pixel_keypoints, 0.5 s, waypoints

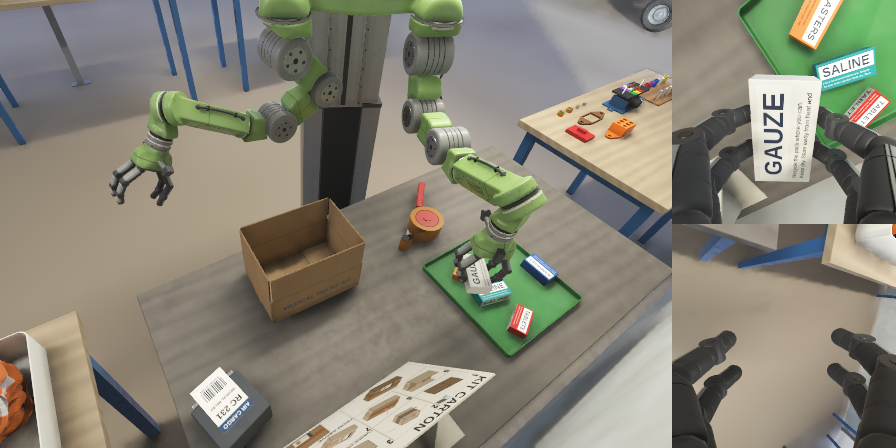R -517 -72 984, -48 82 32, -55 0 -83, 86, tips 19 -51 147, 18 51 147, -18 51 146, -18 -51 147. L 345 119 922, -6 67 74, 100 6 3, 49, tips 18 32 146, 18 -33 146, -18 -33 146, -18 32 146. Base. Camera 910, 7 -68 -73

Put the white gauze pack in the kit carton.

R318398500320460497284456504t500500500i500500500m500500500r500500500 L590508381588569384565554402t500492498i500514497m500512498r500488497 B500500500
